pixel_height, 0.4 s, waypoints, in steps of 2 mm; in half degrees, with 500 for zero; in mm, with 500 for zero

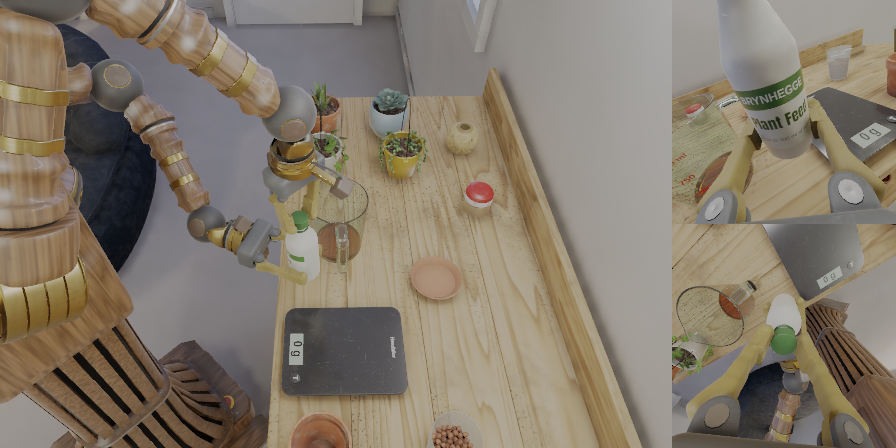R -63 612 513, 0 100 0, -72 0 -69, 28. L -57 741 510, 92 8 -38, -38 0 -93, 50. Camera 1710, 0 78 63, 100 0 0

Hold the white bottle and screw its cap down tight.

R298217548500538500472 L305262485500500500495
